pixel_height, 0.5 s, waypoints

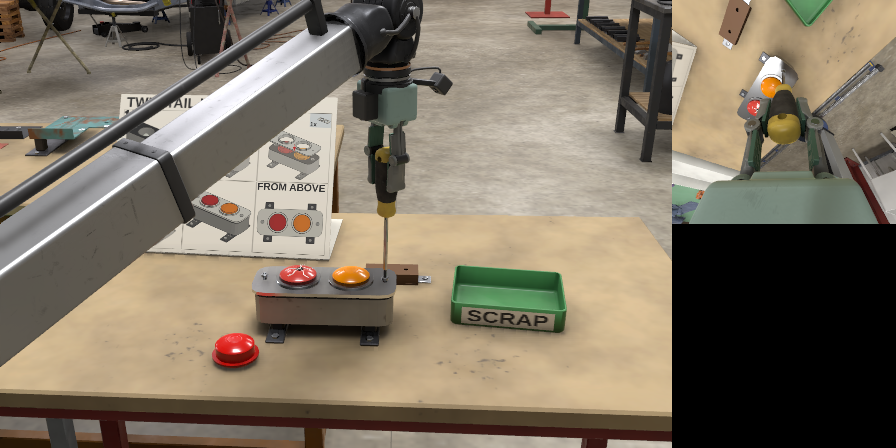R 65 361 1011, 0 100 1, 56 0 -83, 31. Camera 604, -1 39 92, 100 2 0

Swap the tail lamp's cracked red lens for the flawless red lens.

R385172248499560500491
